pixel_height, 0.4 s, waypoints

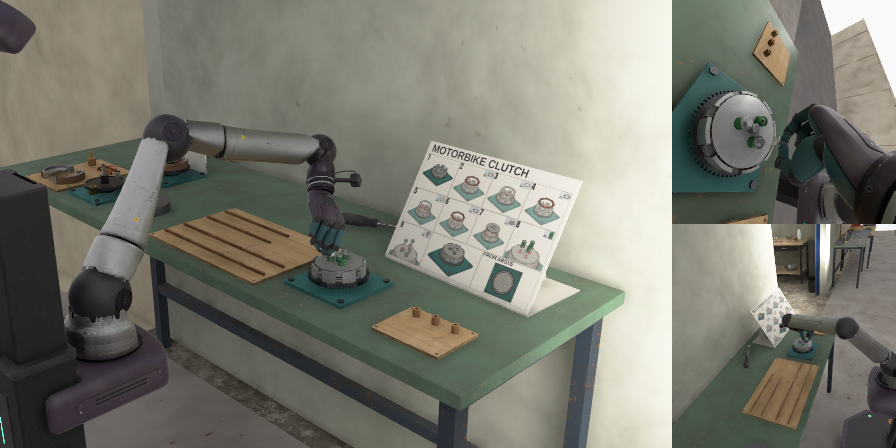R -34 709 1667, -33 93 -19, 50 0 -87, 0, tips 17 36 106, 19 52 108, 7 45 63, -10 43 56, -22 42 51. Base. Camera 787, 0 36 93, 100 0 0

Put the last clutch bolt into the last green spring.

R320253081501497500501t500504498i501496498m500500501r500500500l500500500 B500500501
